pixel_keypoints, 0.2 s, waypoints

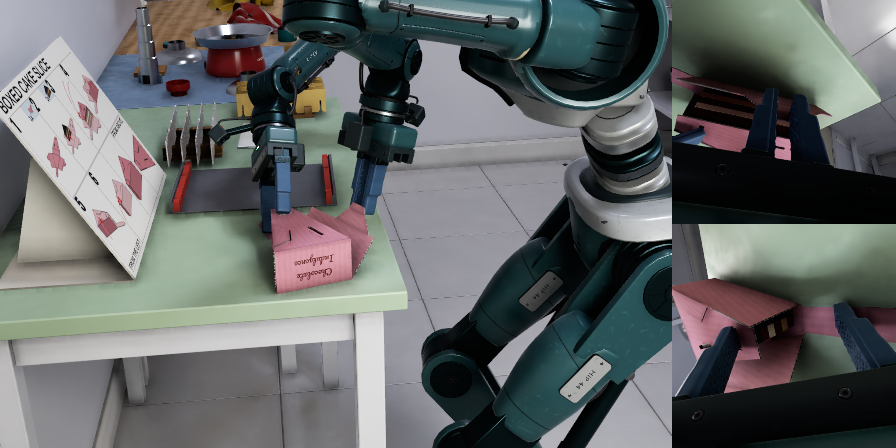R -89 -13 1345, 5 95 -31, -29 31 90, 82. L 39 -29 1283, -20 96 22, 61 29 -73, 12. Base. Camera 555, -4 -92 -39

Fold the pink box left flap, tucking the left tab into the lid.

R437382502448475501432510504 L526340483516470486504462484 B500500500
